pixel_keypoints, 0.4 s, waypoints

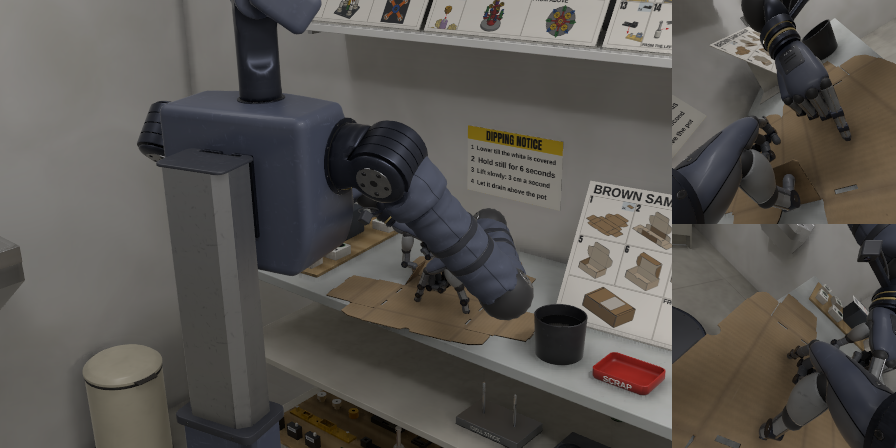R 231 173 1951, 5 93 36, -82 -16 54, 72, tips 15 -12 122, 15 107 123, 6 44 74, -10 40 66, -21 39 60. L 213 105 2057, 24 93 28, -90 10 43, 31, tips 16 -16 107, 16 -79 107, 6 -44 75, -10 -40 66, -22 -39 60. Base. Camera 878, -4 -93 -36

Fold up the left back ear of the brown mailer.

R604549502620630504589619500t498505500i500494502m500500500r500500500l500500501 L590511499592584498610582499t500500499m500500500r500500499l500500500 B500500499
